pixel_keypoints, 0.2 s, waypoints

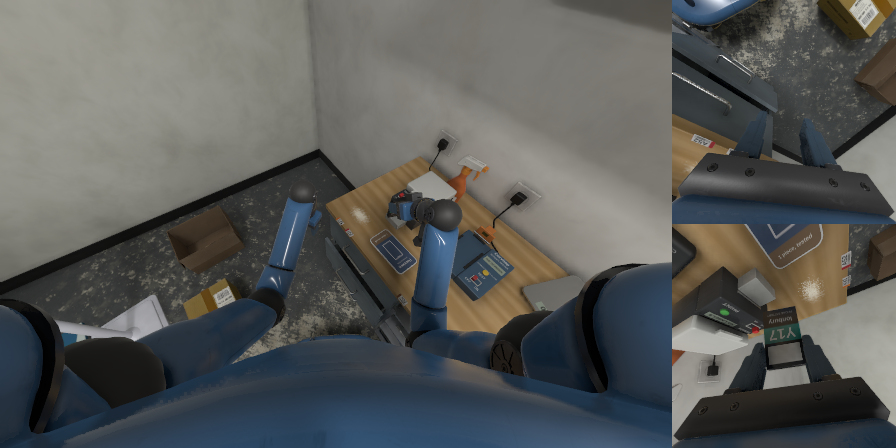R 211 -60 733, -17 -18 97, -97 19 -13, 51. L -104 14 837, -5 46 89, -87 -46 19, 47. Base. Camera 765, 0 -54 -84

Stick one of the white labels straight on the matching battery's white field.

R586479496574468495557474496 L484469530479488528492504519 B500500500
